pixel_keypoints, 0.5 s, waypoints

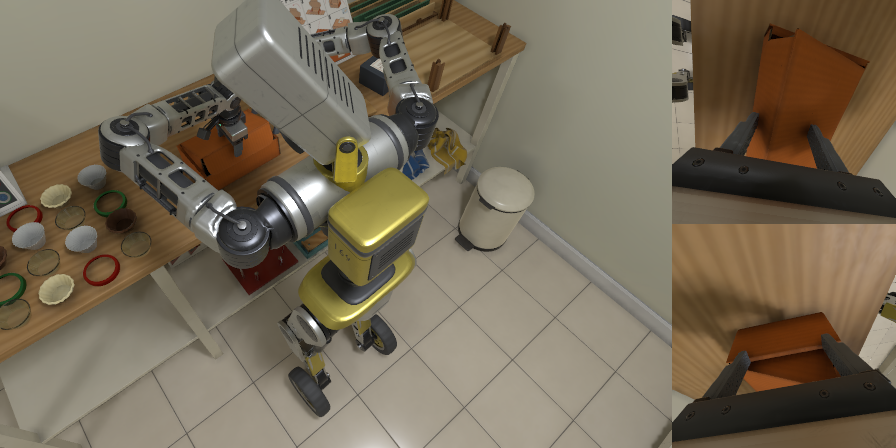R -212 -315 1305, -29 70 65, 65 64 -40, 100. L -298 -229 1209, -18 37 91, -63 -76 19, 69. Base. Camera 1007, 2 -55 -84

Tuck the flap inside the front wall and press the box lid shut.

R437293505418330506443364504 L394348508387367506403398510 B500500500
